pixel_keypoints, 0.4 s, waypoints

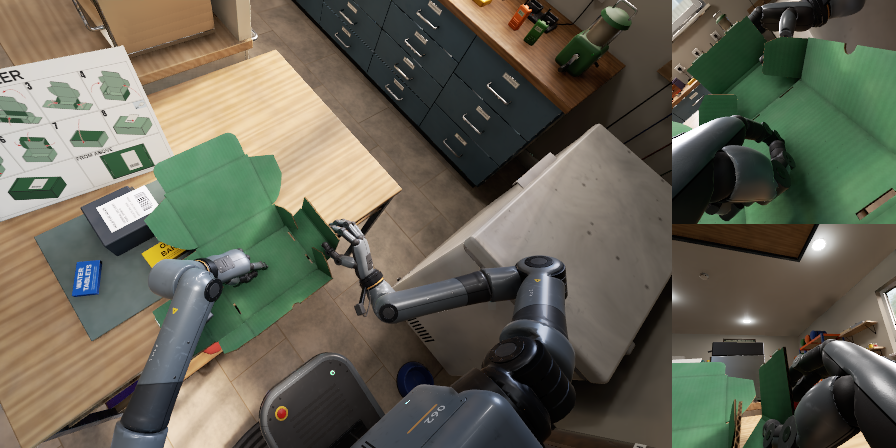R -19 42 841, -87 -37 34, 25 -91 -34, 33, tips 21 32 121, 26 79 125, 6 83 124, -16 89 121. L -244 136 824, -14 37 92, -79 53 -33, 0, tips 35 -77 94, 30 -110 121, 6 -40 64, -13 -38 59. Base. Camera 1645, 20 -40 -89

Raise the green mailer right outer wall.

R533546505489540510490511495t496486502i500500499m500496499r501493500 L399561511400583507407577508t500499501i499511503m500500500r500500500 B500500500
